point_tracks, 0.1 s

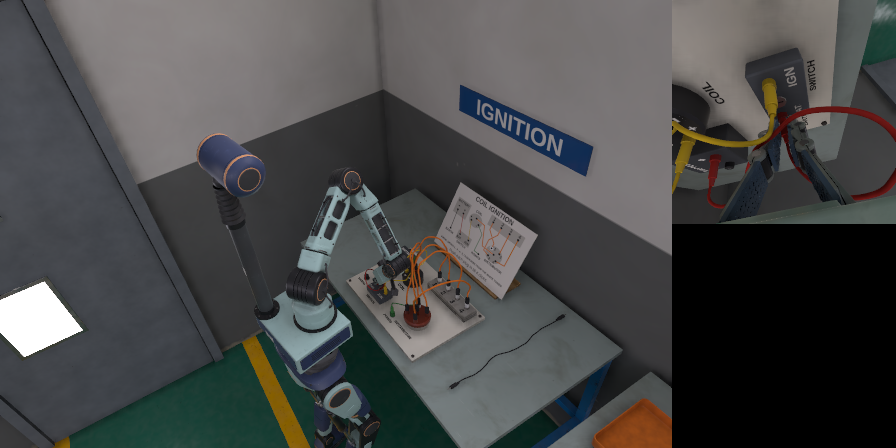R 172 226 1926, -16 31 94, -88 40 -28, 11. Base. Camera 1518, -14 -75 -65
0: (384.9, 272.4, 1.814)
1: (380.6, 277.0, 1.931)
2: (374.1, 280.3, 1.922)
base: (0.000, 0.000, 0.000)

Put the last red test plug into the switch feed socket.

0: (384.9, 272.3, 1.813)
1: (382.0, 276.1, 1.932)
2: (372.7, 280.8, 1.920)
